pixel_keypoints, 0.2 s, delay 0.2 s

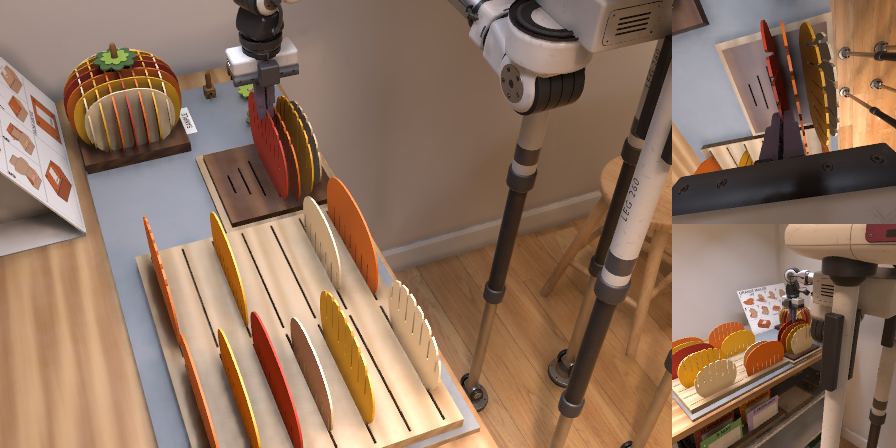R -122 -197 1416, -1 72 69, 93 -24 27, 2. Base. Camera 1016, 1 -72 -69

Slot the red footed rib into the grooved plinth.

R425248506425339506434336505 B500500500
